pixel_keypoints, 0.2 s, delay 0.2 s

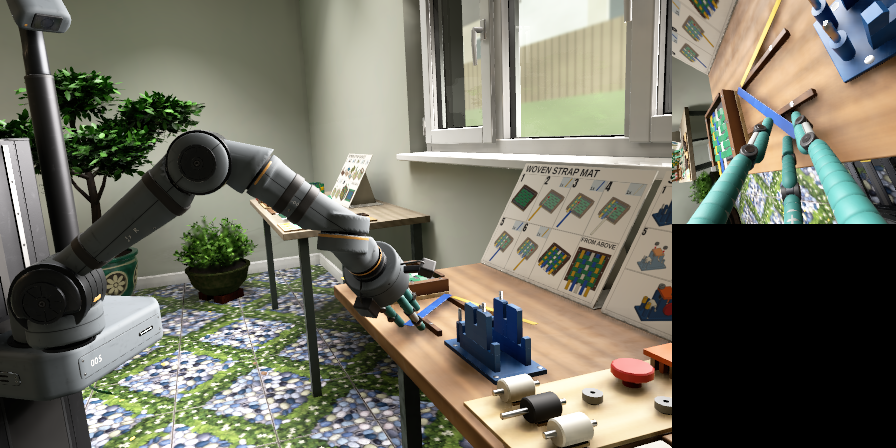R 146 181 988, 45 56 69, 54 44 -71, 34. Base. Camera 384, -8 -98 -17

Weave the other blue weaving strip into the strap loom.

R550594501568629496580646506 B500500500
